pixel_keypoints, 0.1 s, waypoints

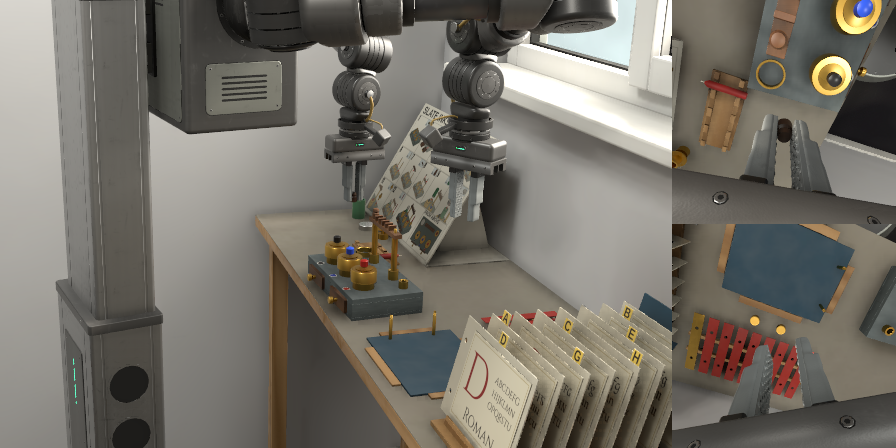R 206 -20 1565, -2 95 30, -77 -21 60, 22. L 35 -59 1958, -2 95 30, -92 10 -38, 13. Base. Camera 701, 3 -95 -30

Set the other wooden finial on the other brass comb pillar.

R631370500638483500616476500 L548367444539459446552458445 B500500500
